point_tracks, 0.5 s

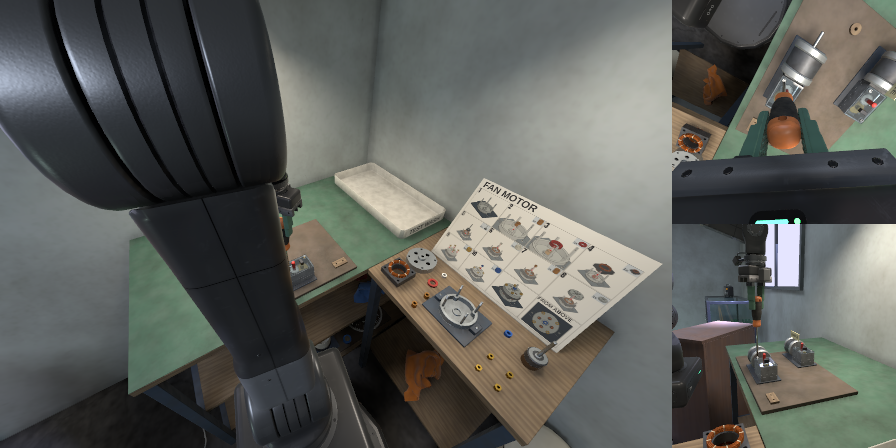R -138 13 631, 0 75 66, -92 -25 29, 31. Camera 1528, 0 -75 -66
0: (272.9, 188.1, 0.552)
1: (289.4, 230.7, 0.623)
2: (272.1, 225.6, 0.638)

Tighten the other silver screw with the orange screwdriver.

0: (273.4, 191.4, 0.557)
1: (285.0, 230.5, 0.636)
2: (277.2, 230.7, 0.636)
